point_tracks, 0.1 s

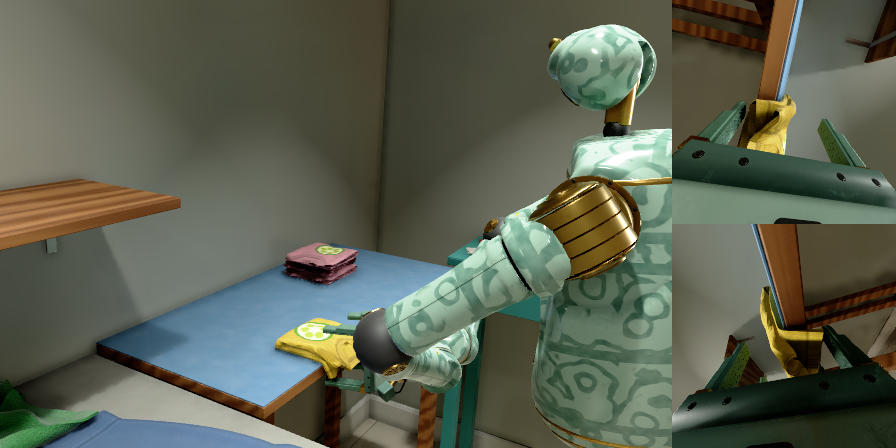R 39 245 1305, -98 0 18, 3 98 20, 98. L -10 258 1218, -95 -3 32, -4 -98 -21, 98. Base. Camera 566, 4 -97 -25
0: (411.0, 342.1, 1.283)
1: (352.7, 313.1, 1.293)
2: (354.3, 366.1, 1.317)
10: (389.6, 361.3, 1.180)
11: (328.8, 326.4, 1.206)
12: (331.1, 382.5, 1.231)
base: (0.000, 0.000, 0.000)

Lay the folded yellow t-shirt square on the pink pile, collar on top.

0: (411.2, 341.1, 1.281)
1: (352.9, 312.8, 1.292)
2: (354.4, 364.5, 1.315)
10: (390.3, 359.6, 1.179)
11: (329.5, 325.5, 1.206)
12: (331.6, 380.3, 1.230)
